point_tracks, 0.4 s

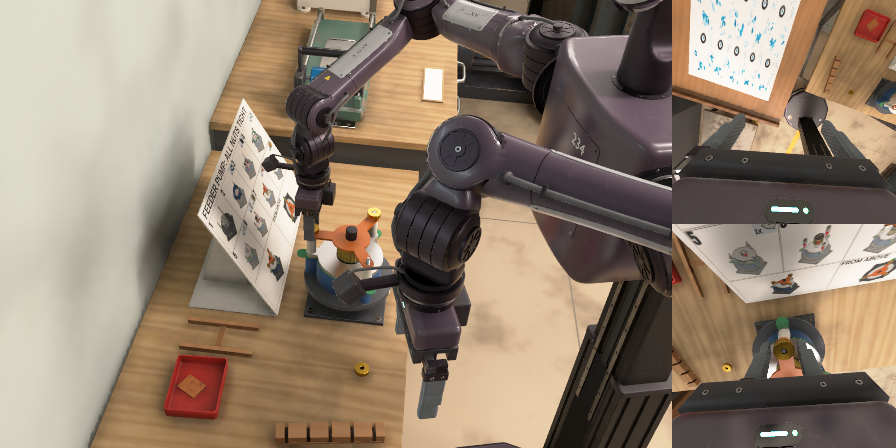R -50 7 1598, -3 75 66, 18 -64 74, 38. L 91 160 888, -3 75 66, -14 -66 74, 110. Base. Camera 1245, 4 -75 -66
0: (311.3, 180.4, 1.519)
1: (307.7, 235.7, 1.577)
2: (313.5, 217.4, 1.620)
10: (426.4, 290.8, 0.809)
11: (402.8, 320.8, 0.937)
12: (427.6, 411.2, 0.840)
base: (0.000, 0.000, 0.000)

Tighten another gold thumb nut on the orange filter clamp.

0: (311.6, 180.4, 1.519)
1: (319.8, 233.8, 1.582)
2: (302.2, 219.0, 1.615)
10: (426.6, 290.5, 0.809)
11: (402.9, 320.5, 0.936)
12: (427.8, 410.9, 0.840)
